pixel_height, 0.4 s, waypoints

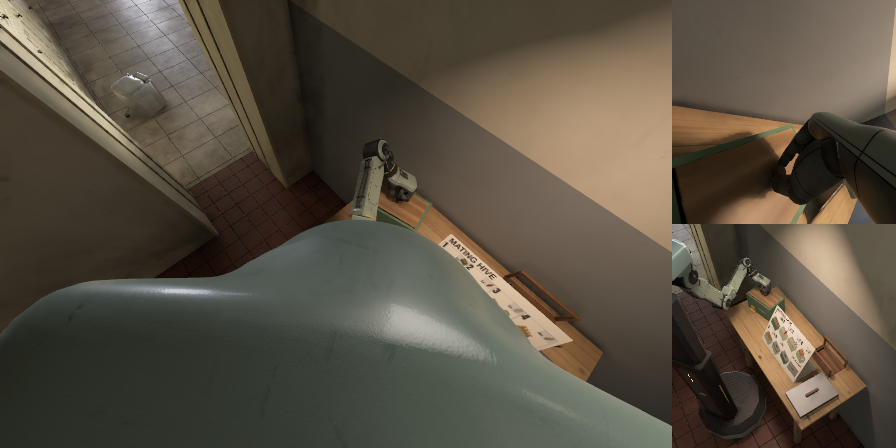R 256 796 467, 1 98 -22, 100 -3 -8, 5, tips 19 39 148, 21 72 150, 8 54 76, -13 52 68. Base. Camera 966, 0 91 40, 100 0 0

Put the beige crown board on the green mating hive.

R397199159503500498495t501510497i501492498m500500500r500499500 B500500500
